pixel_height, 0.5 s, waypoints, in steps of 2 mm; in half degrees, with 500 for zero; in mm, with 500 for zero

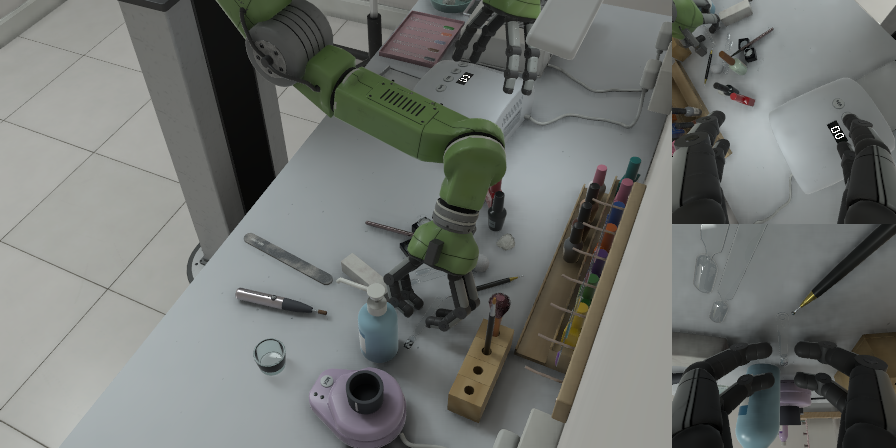R 60 854 579, -29 85 -44, 83 0 -55, 21, tips 18 -19 130, 18 18 130, -18 18 130, -18 -18 130. L 200 704 958, -28 90 -33, -42 19 89, 126, tips 18 74 147, 18 -74 147, -18 -74 147, -18 74 147. Camera 1619, -6 74 67, 100 8 0

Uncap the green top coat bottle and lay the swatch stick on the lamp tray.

R421319379500502500501t500499500i500500500m500500500r500500500 L490069457
